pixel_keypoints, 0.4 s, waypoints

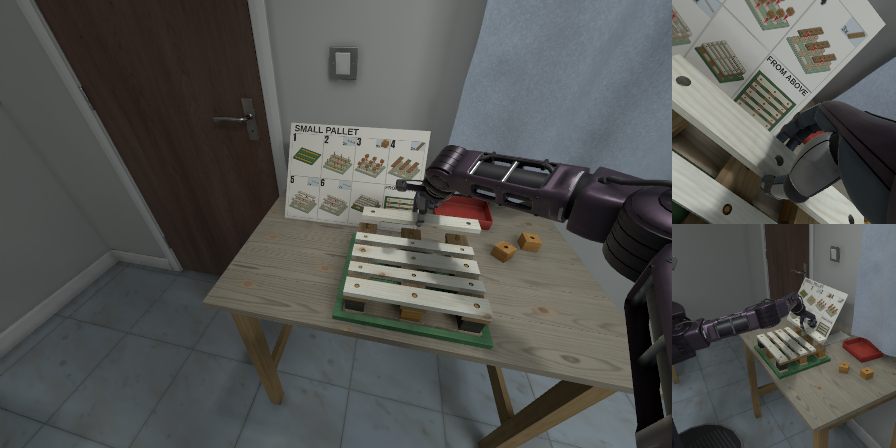R 207 -18 629, 0 79 62, 20 -60 77, 35, tips 13 16 104, 20 64 105, 5 63 105, -8 34 51, -17 33 46. Base. Camera 486, 0 -79 -62

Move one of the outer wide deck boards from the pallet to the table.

R642422405625501423622485409t502520495i499490498m500490498r500500498l500500498 B500500500
